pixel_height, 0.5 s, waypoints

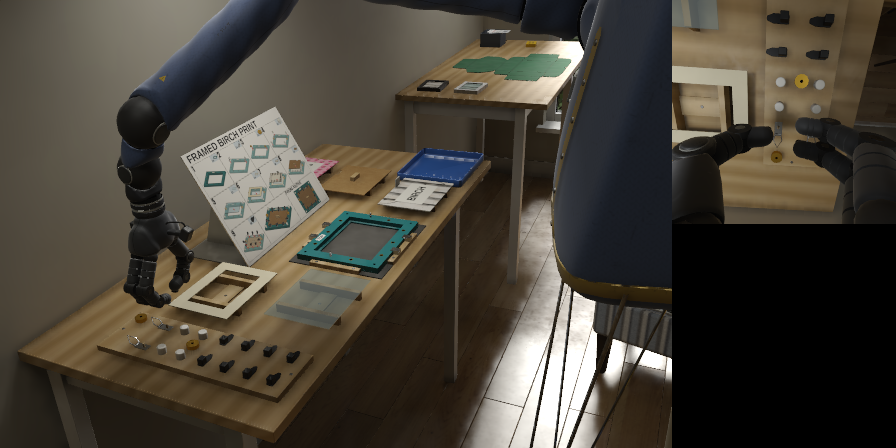R -368 672 1145, 3 100 -1, -45 1 -90, 24, tips 0 -24 159, 15 22 160, -15 22 160. Base. Camera 773, -3 43 90, 100 6 0

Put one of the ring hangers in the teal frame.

R158320036500500502500t500500500i500500500m500500500 B500500500
